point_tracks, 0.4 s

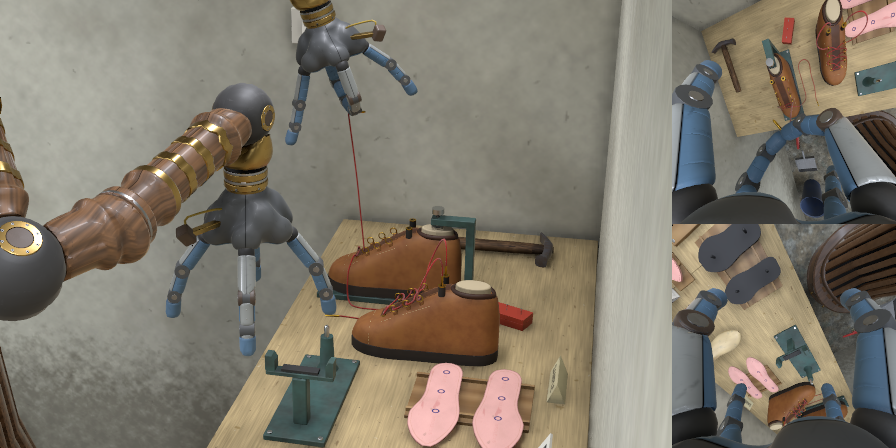R -120 115 1559, 1 92 39, -3 -39 92, 195, tips 0 -110 179, 109 0 179, 0 109 179, -109 0 179. L 31 -204 2016, 32 85 42, 25 35 -90, 0, tips 0 8 163, 116 0 177, 1 -8 163, -124 0 174. Base. Camera 1790, -1 -92 -39
0: (246.9, 226.4, 1.512)
1: (246.9, 341.5, 1.460)
2: (252.9, 271.2, 1.658)
3: (0.000, -0.110, 0.179)
4: (0.109, 0.000, 0.179)
5: (0.000, 0.109, 0.179)
6: (-0.109, 0.000, 0.179)
10: (330.8, 51.9, 1.965)
11: (353.5, 113.1, 2.007)
12: (350.6, 110.2, 2.025)
13: (0.000, 0.008, 0.163)
14: (0.116, 0.000, 0.177)
15: (0.001, -0.008, 0.163)
16: (-0.124, 0.000, 0.174)
base: (0.000, 0.000, 0.000)

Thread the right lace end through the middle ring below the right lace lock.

10: (335.4, 10.6, 1.895)
11: (358.2, 75.5, 1.934)
12: (355.5, 73.0, 1.952)
13: (0.000, -0.002, 0.154)
15: (0.000, 0.009, 0.148)
16: (-0.129, 0.000, 0.171)
